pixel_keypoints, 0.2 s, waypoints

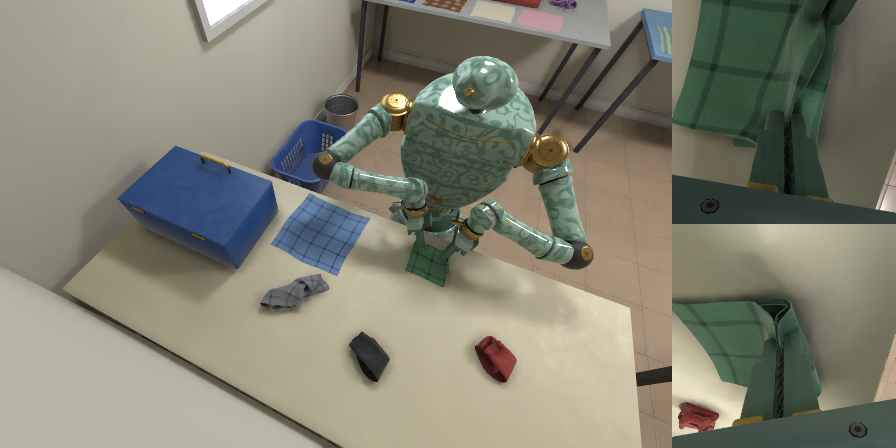R 297 66 1075, 26 83 49, 40 -56 73, 3. L 374 103 1051, -34 63 70, 40 -58 71, 3. Base. Camera 960, 1 -56 -83

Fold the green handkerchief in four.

R580481511583528512585519517 L630510512609535517607545512 B500500500
